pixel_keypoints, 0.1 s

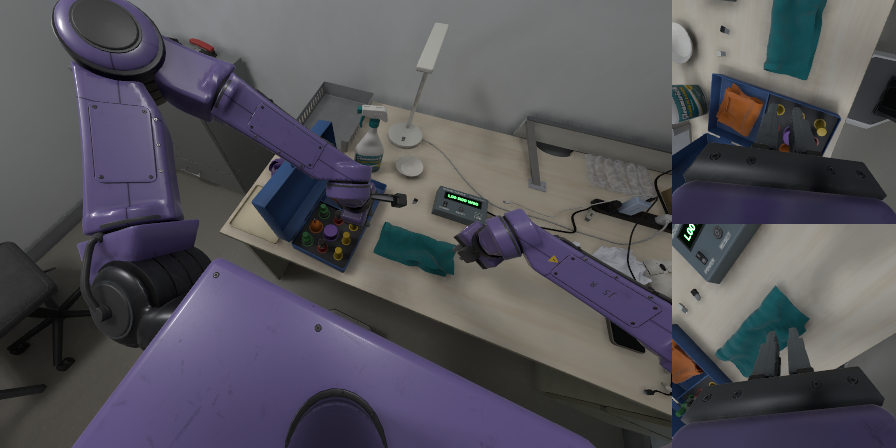R 338 74 599, 11 26 96, 57 77 -28, 16. L 79 -16 593, 27 29 92, -34 92 -19, 19. Base. Head 25 62. Camera 698, 0 -47 -88

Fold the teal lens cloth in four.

R642509517612523511623536511 L509440488518488479524468485
